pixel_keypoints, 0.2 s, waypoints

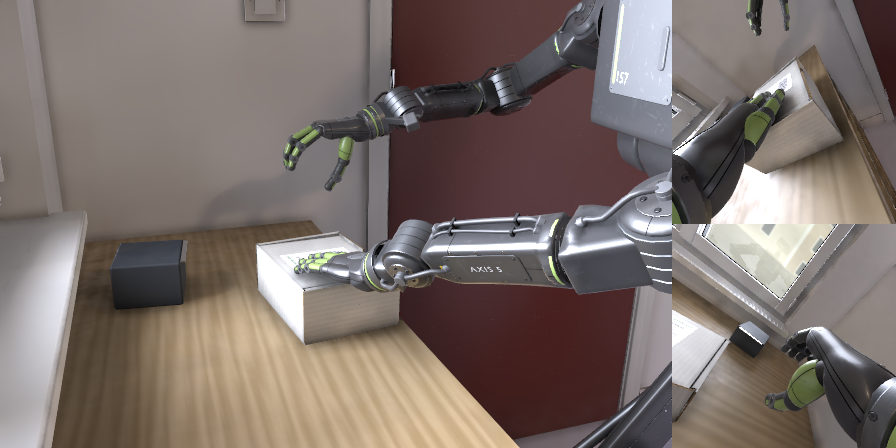R -46 -93 1207, -49 87 8, -80 -41 -43, 70, tips 15 4 124, 21 89 125, 4 89 125, -12 90 122, -27 91 108. L 20 132 966, -19 81 55, 49 57 -66, 32, tips 56 -104 74, 27 -146 94, 6 -156 99, -17 -147 95, -39 -123 85. Base. Camera 458, -1 -95 -31

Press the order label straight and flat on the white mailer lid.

R504341501491441499454410501t500500500i500500501m500499500r500500500l500500501 L535509472528626472512597469t500500500i500502502m497507509r499501501l500500501 B500500500
